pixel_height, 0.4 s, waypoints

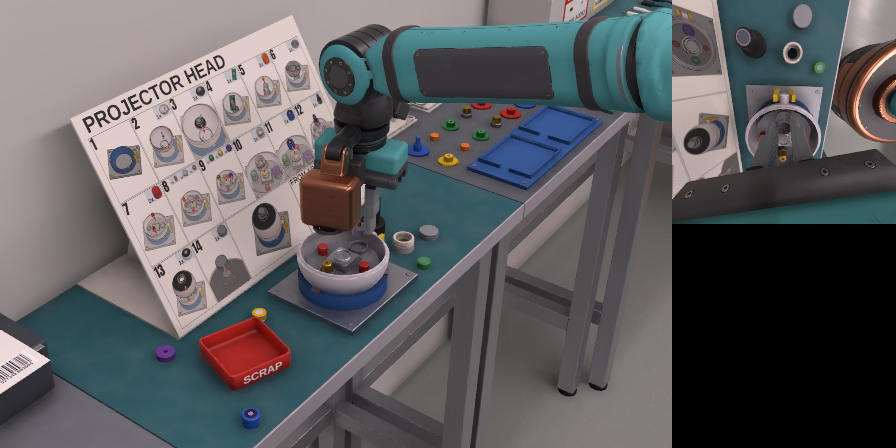R 35 712 1098, 0 100 0, 93 0 -38, 18. Camera 803, 0 55 84, 100 -1 0

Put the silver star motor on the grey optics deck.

R358233071500500500482
